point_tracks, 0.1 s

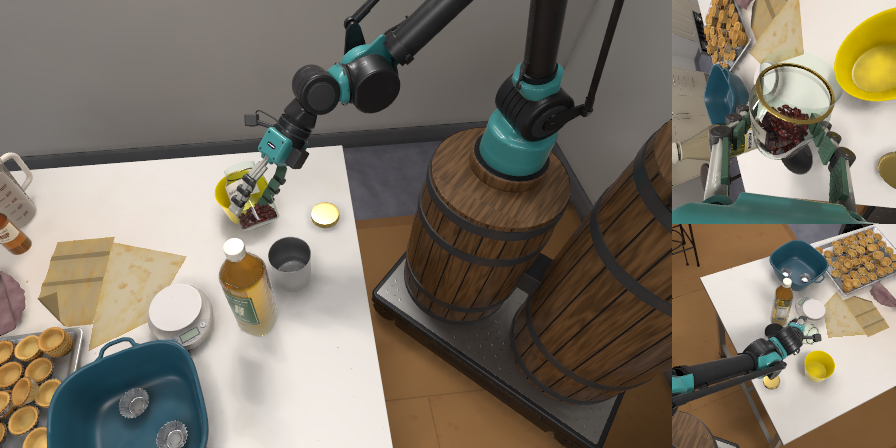R -167 -38 879, -51 79 34, 42 -11 90, 76. Camera 864, 0 -59 -81
0: (278.8, 152.6, 0.839)
1: (235.1, 205.7, 0.836)
2: (263.8, 202.0, 0.922)

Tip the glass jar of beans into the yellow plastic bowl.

0: (278.9, 152.3, 0.838)
1: (236.7, 205.2, 0.840)
2: (262.6, 201.9, 0.918)
